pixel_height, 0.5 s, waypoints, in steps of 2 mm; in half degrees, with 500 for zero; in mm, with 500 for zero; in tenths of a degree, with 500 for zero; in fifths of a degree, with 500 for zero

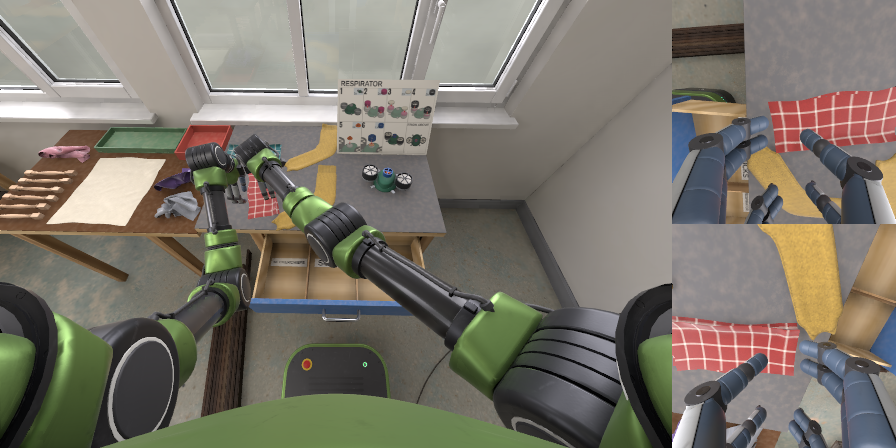R -244 659 564, 0 100 -1, 35 -1 -94, 34, tips 0 -26 145, 12 25 147, -12 25 147. L -333 659 547, 0 100 -1, 3 1 100, 34, tips 0 26 145, 12 -25 147, -12 -25 147. Base. Head 0 57. Camera 1534, 0 84 54, 100 0 0

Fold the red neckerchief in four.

R272202401500501500501i500499500m500499500 L248205401500498501499t500499500i500500500m500500500 B500500500
